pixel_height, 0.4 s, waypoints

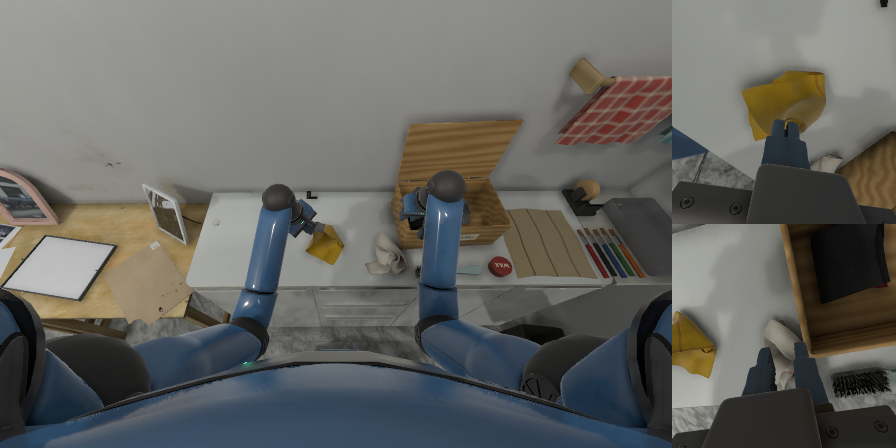R 214 638 429, -10 95 31, 99 10 3, 22. L -86 702 420, 23 95 20, 65 -30 70, 1. Base. Head 0 58. Camera 832, 0 85 53, 100 0 0

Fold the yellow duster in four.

R407215194 L301227131492472482502 B500500500
